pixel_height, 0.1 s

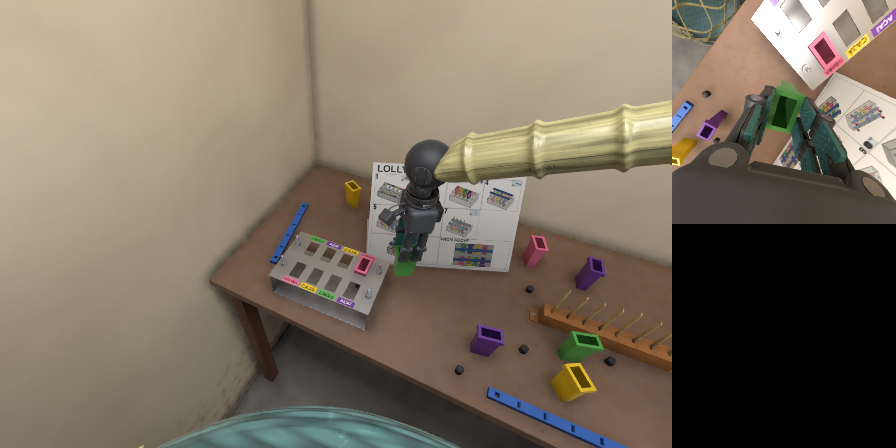R 166 562 487, 0 100 1, -9 -1 100, 33. Base. Camera 780, 0 71 71, 100 0 0

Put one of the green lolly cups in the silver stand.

R394237249499485500491 B500500500
